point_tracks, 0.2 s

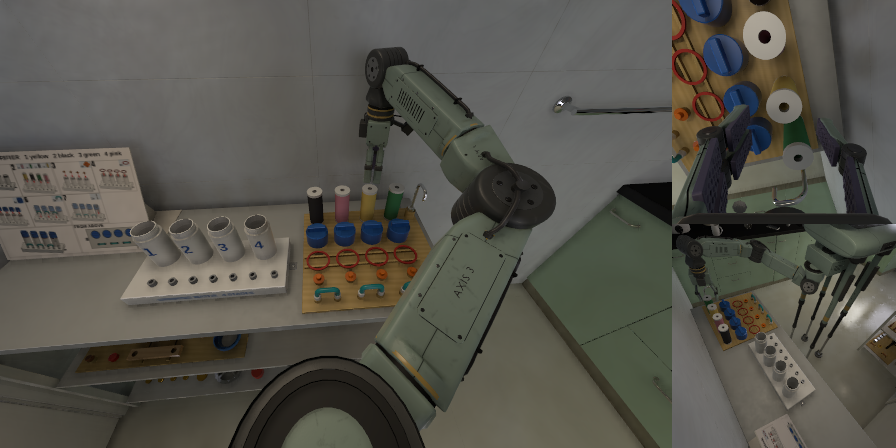R 107 -154 644, 0 71 70, 18 -69 70, 66. Base. Head -5 45. Camera 548, 0 -71 -71
0: (377.7, 127.4, 0.560)
1: (371.2, 177.8, 0.614)
2: (373.0, 162.1, 0.674)
base: (0.000, 0.000, 0.000)
head: (-0.087, 0.784)

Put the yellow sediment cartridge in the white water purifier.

0: (376.2, 132.4, 0.570)
1: (369.9, 181.6, 0.624)
2: (371.8, 165.7, 0.684)
